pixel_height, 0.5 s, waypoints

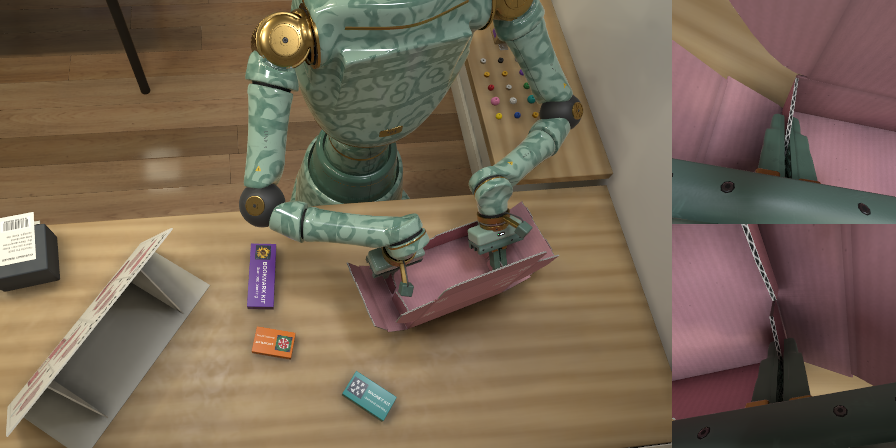R 194 1193 440, -1 100 1, -93 -1 -36, 2. L 450 1196 447, 25 72 -65, -93 0 -36, 2. Base. Camera 1243, 6 91 42, 100 -7 0

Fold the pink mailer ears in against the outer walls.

R388269067500501501521 L498271046499500499498 B500500500
